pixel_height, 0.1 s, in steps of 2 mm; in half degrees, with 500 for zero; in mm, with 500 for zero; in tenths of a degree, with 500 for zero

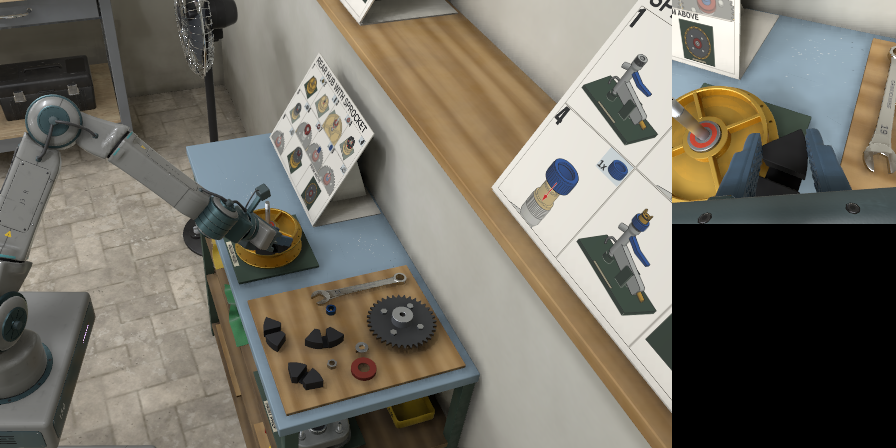R -82 1106 1212, 54 67 52, 70 -1 -72, 36. Base. Camera 2067, 3 66 75, 100 -4 0

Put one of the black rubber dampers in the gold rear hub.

R279218485500500500490 B500500500
